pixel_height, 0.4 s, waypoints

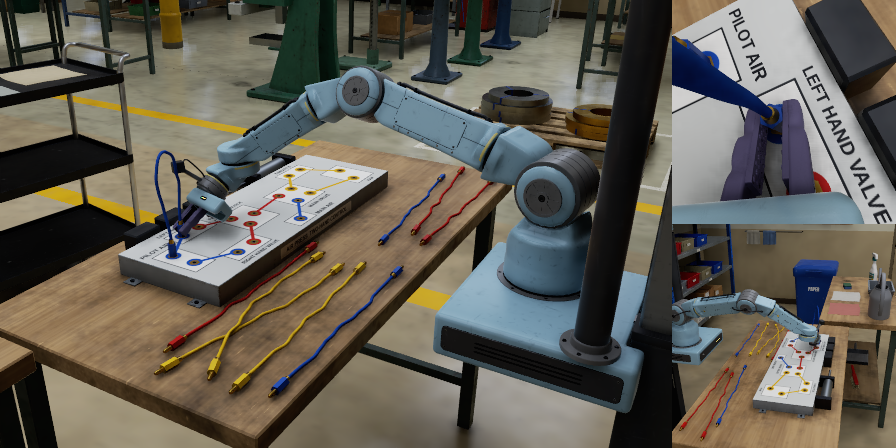R -318 620 1341, -58 57 -58, -71 0 71, 12. Base. Camera 685, 0 42 91, 100 -1 0

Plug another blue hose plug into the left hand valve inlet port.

R180223070499500501513 B500500500
